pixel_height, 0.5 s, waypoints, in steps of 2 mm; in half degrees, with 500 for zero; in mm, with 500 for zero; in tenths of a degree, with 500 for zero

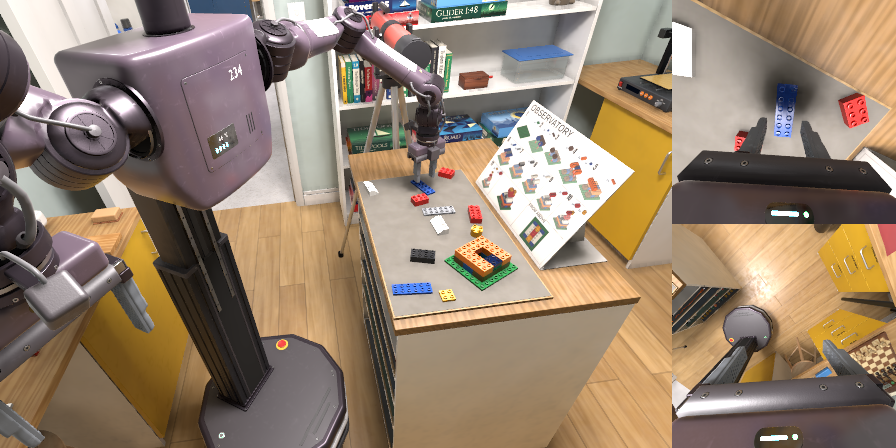R -252 309 196, 0 100 0, -44 0 -90, 110. L 239 678 1087, 0 100 0, 89 0 45, 48. Base. Camera 1557, -5 62 78, 100 8 0

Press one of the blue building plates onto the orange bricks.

R089369624 L423174440500500500500 B500500500
